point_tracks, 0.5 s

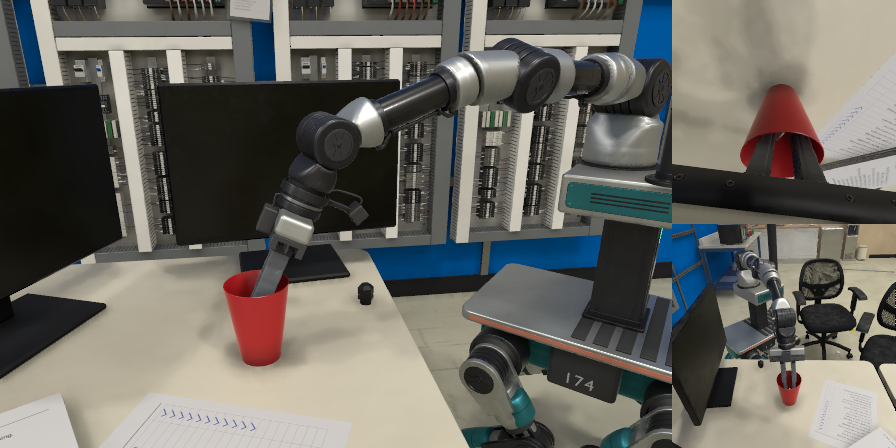R -120 131 698, -40 90 17, 11 22 -97, 22. Camera 416, -1 -95 -31
0: (284.0, 239.1, 0.679)
1: (253.7, 307.0, 0.719)
2: (252.0, 318.5, 0.678)

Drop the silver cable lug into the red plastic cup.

0: (283.6, 166.7, 0.648)
1: (252.0, 241.8, 0.688)
2: (250.1, 249.8, 0.648)
